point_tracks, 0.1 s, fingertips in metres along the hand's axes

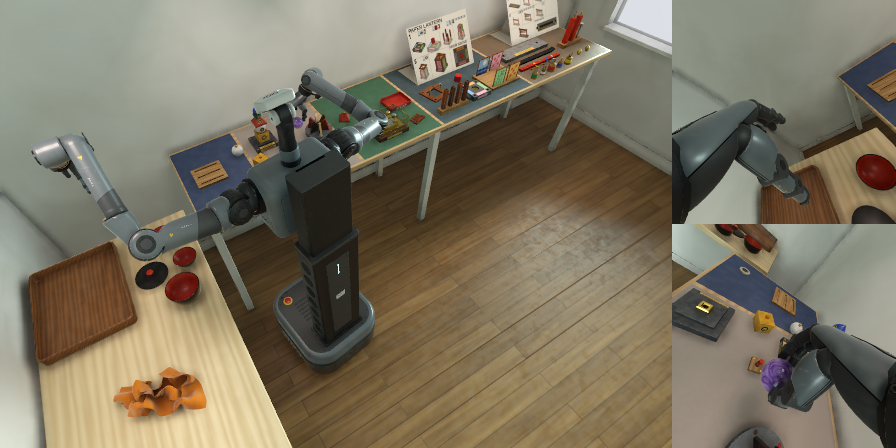R -185 -488 1872, 5 62 78, -96 25 -13, 45, tips 16 14 123, 26 77 125, 6 76 124, -14 42 56. L -829 -145 1308, 5 63 78, 62 59 -52, 96, tips 17 13 122, 29 -106 123, 6 -107 125, -18 -107 121. Base. Camera 1300, -5 -63 -78
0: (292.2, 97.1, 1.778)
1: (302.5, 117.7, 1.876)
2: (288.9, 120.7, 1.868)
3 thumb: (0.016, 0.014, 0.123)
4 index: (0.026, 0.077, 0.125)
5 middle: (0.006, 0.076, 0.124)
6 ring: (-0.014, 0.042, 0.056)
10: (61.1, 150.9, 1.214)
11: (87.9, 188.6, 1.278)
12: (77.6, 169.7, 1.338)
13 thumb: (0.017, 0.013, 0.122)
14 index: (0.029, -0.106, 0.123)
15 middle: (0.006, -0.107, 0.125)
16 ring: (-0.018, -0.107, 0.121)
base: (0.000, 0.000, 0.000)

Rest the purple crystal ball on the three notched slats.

0: (300.0, 91.3, 1.800)
1: (308.2, 112.3, 1.897)
2: (297.8, 114.7, 1.890)
3 thumb: (0.019, 0.046, 0.116)
4 index: (0.025, 0.061, 0.121)
5 middle: (0.006, 0.060, 0.119)
6 ring: (-0.013, 0.042, 0.056)
10: (61.1, 150.9, 1.214)
11: (87.9, 188.6, 1.277)
12: (77.5, 169.8, 1.337)
